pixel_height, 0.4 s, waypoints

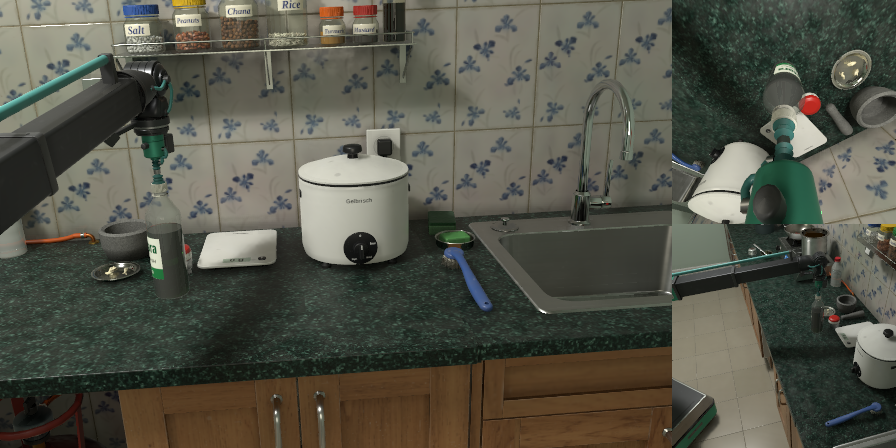R -349 312 1197, 0 100 0, -92 0 40, 0. Camera 540, -1 32 95, 100 4 0

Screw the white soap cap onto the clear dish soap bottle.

R159190214500549500500
